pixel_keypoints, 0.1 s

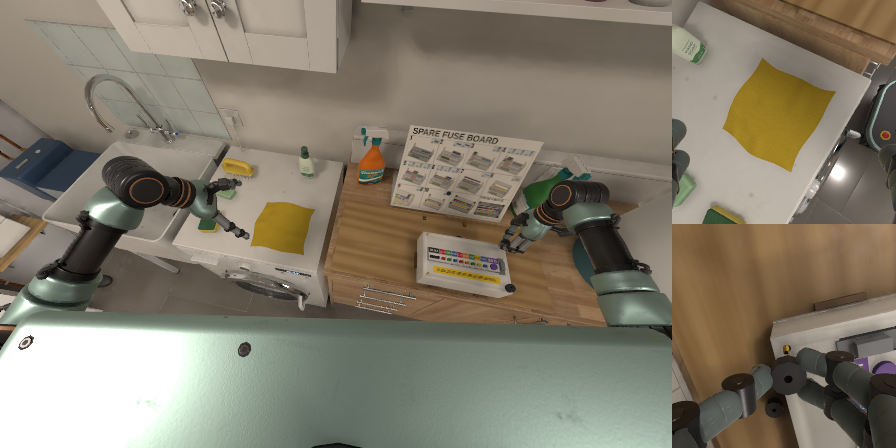R 536 53 702, 0 49 87, -37 81 -46, 14, tips 0 -15 145, 12 16 146, -12 16 146. L -259 -40 598, 33 13 93, 29 93 -24, 126, tips 0 75 145, 12 -74 147, -12 -74 147. Base. Camera 760, 0 -49 -87

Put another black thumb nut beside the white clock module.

R699497504670521499669529508t500509497i500493498m500493498 L362460500408514500398440500 B500500500
